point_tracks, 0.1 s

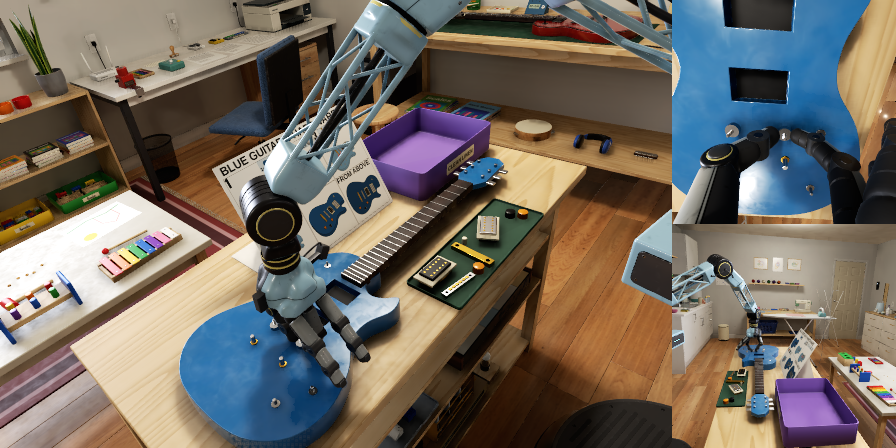R -66 204 825, 11 81 58, 74 32 -59, 13, tips 0 -18 176, 30 125 157, 0 19 178, -30 124 157. Camera 698, -12 -81 -57
0: (287.4, 287.4, 0.756)
1: (292.4, 331.5, 0.835)
2: (305.1, 340.1, 0.815)
3: (0.000, -0.018, 0.176)
4: (0.030, 0.125, 0.157)
5: (0.000, 0.019, 0.178)
6: (-0.030, 0.124, 0.157)

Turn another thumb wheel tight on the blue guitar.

0: (287.8, 290.2, 0.760)
1: (296.8, 332.0, 0.841)
2: (302.0, 344.3, 0.816)
3: (0.000, -0.019, 0.176)
4: (0.030, 0.125, 0.156)
5: (0.000, 0.016, 0.178)
